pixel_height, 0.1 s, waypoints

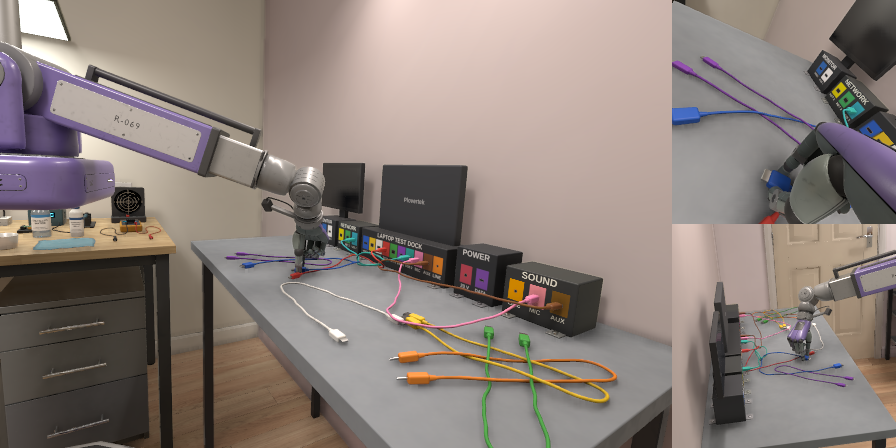R -76 234 851, -11 99 -2, 16 4 99, 0, tips 16 36 121, 15 64 122, 7 32 76, -8 29 69, -16 30 59. Base. Camera 248, 1 14 99, 100 -5 0

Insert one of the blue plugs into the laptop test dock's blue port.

R300265018t503523490i504476492m500500496r500500496l500500498
